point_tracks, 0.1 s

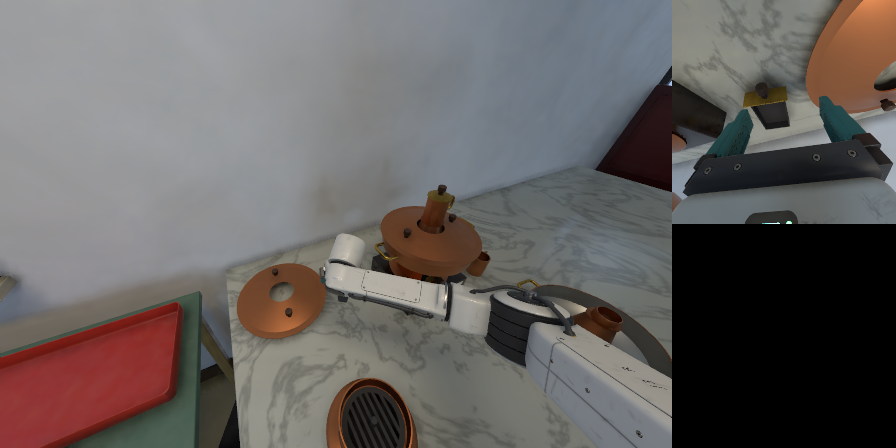R 8 172 739, -9 47 88, -98 11 -16, 94. Base. Camera 667, 0 -80 -60
0: (341.7, 264.2, 0.633)
1: (354.2, 272.7, 0.748)
2: (320.3, 277.9, 0.730)
base: (0.000, 0.000, 0.000)

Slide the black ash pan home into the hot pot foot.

0: (347.8, 259.1, 0.670)
1: (359.3, 266.7, 0.786)
2: (327.1, 270.9, 0.771)
